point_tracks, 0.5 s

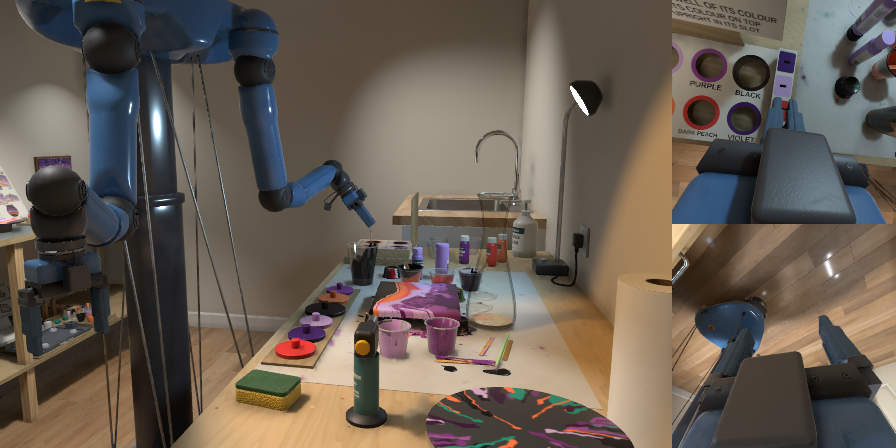R -411 171 827, 1 99 15, -58 13 -80, 94. L 119 -6 1855, 60 80 0, -22 16 -96, 9. Base. Camera 426, -1 -99 -15
0: (61.9, 257.7, 0.809)
1: (102.9, 323.4, 0.873)
2: (30.3, 345.3, 0.781)
10: (348.6, 193.5, 1.856)
11: (368.6, 222.0, 1.841)
12: (369.8, 220.7, 1.869)
base: (0.000, 0.000, 0.000)

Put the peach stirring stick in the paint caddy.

0: (61.8, 257.7, 0.809)
1: (102.9, 323.4, 0.873)
2: (30.3, 345.3, 0.781)
10: (348.5, 196.2, 1.857)
11: (368.2, 225.0, 1.835)
12: (370.1, 223.0, 1.878)
